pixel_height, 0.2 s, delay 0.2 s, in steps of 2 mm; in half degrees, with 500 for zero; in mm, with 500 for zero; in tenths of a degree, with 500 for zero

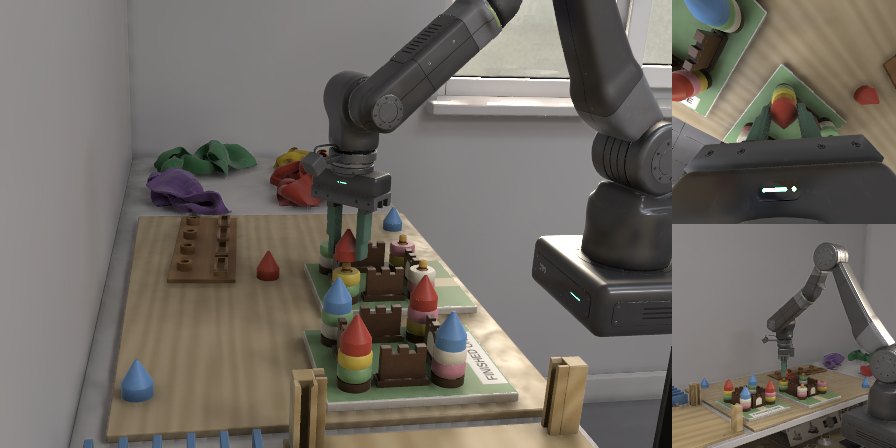R 36 410 1156, 0 100 0, -82 0 57, 37. Base. Camera 1339, 1 31 95, 100 -4 0

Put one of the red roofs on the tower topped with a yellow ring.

R347251461500500500499
